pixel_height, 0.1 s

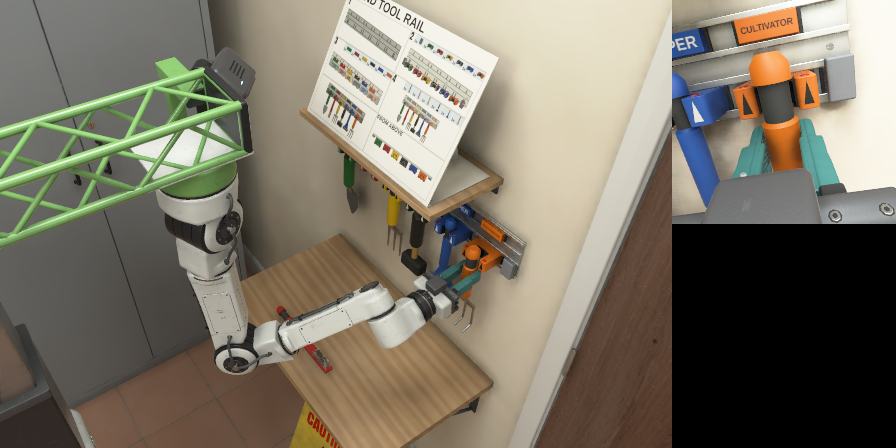R 294 1014 949, 81 -14 57, 58 0 -81, 30. Base. Camera 1375, 0 68 74, 100 0 0

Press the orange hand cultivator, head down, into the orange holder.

R473268362500500500470 B500500500
